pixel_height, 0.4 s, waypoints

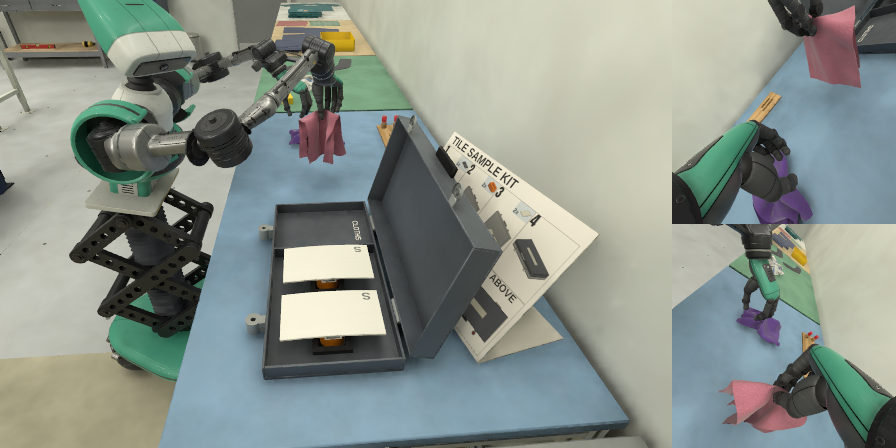R -37 403 1121, 0 100 1, 18 -1 98, 1, tips 14 35 125, 22 50 125, 5 51 126, -13 49 122, -28 49 109. L -136 479 1330, 0 100 0, -96 0 28, 28, tips 15 -25 124, 21 -69 125, 4 -68 125, -12 -69 122, -27 -71 109. Base. Camera 627, 0 58 81, 100 0 0

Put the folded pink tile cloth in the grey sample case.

R311125224500550500499t505538481i497479490m500489494r500499499l500500500 L295112147500500500501t500500500m500500500r500500500l500500500
